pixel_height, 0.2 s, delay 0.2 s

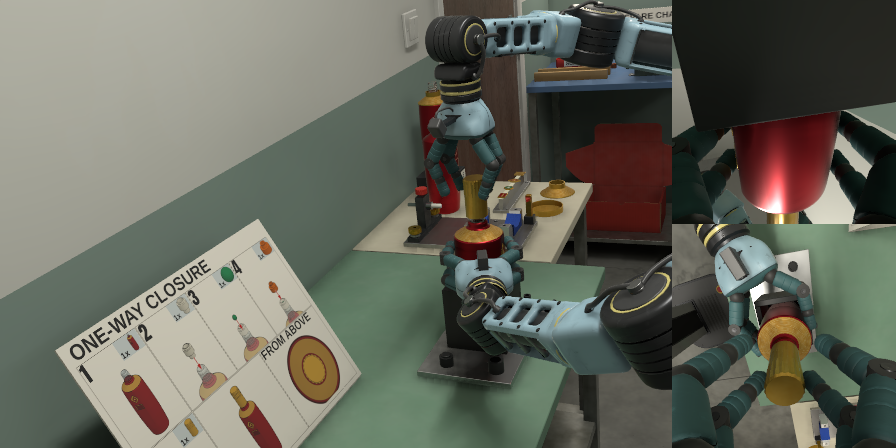R 151 388 1133, 0 100 0, -82 0 58, 48, tips 19 -32 131, 19 32 131, -19 23 134, -19 -22 134. L 160 512 1144, 11 0 99, -99 0 11, 74, tips 19 45 131, 19 -46 131, -19 -45 131, -19 44 131. Base. Camera 673, -5 35 94, 99 14 0

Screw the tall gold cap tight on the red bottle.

R461182284500610500499t500500500i500500500m500490497r500510498 L479254161500500500485t500473496i500542491m500544490r500460491 B500500500
